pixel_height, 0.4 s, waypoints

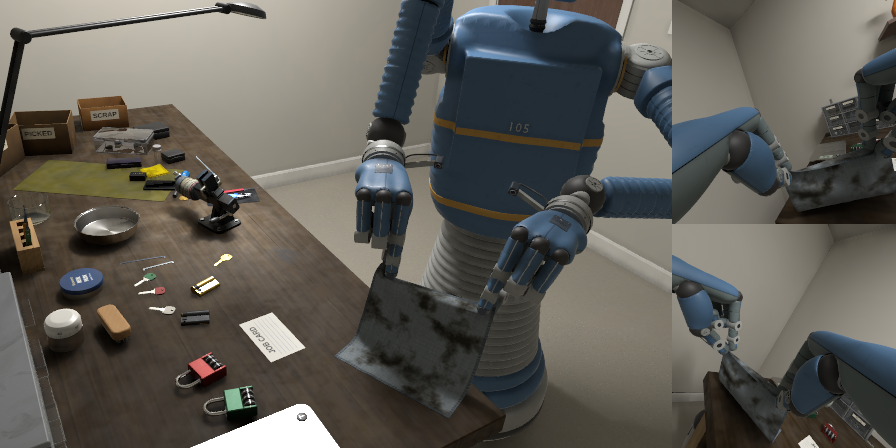R 134 606 928, -2 84 -54, -13 -54 -83, 0, tips 25 61 199, 31 84 201, 11 70 110, -18 66 98. L 301 605 822, -51 75 -41, 30 61 73, 0, tips 23 -61 198, 32 -83 200, 11 -72 101, -19 -69 90. Camera 763, 3 49 87, 100 -6 0

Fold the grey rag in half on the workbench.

R358242220517493506500t503519494i503482494m500500499r500500500 L470252219522479502500t507468487i505533485m500501501r500500500
